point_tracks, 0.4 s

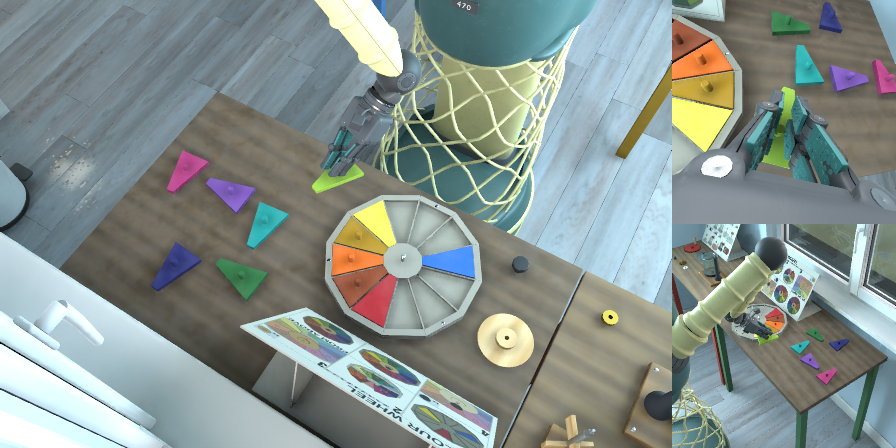R 0 -122 1275, -52 73 45, -64 -68 36, 13. Camera 1977, -4 -48 -88
0: (366.5, 117.7, 1.221)
1: (340.2, 169.3, 1.269)
2: (330.1, 159.2, 1.281)

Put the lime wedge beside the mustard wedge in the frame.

0: (380.0, 120.9, 1.213)
1: (361.9, 176.4, 1.259)
2: (353.6, 172.0, 1.264)
